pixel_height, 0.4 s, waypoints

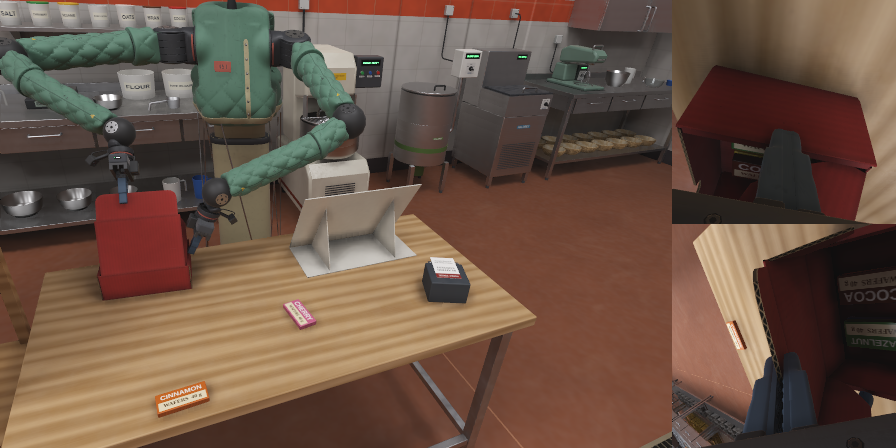R -574 573 1118, 20 74 -64, -22 67 71, 2. L -407 748 1147, -41 90 -13, 30 0 -95, 0. Base. Camera 841, 3 48 88, 100 -6 0

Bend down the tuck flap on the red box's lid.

R124201259477500492498 L192250088501500499500 B500500500
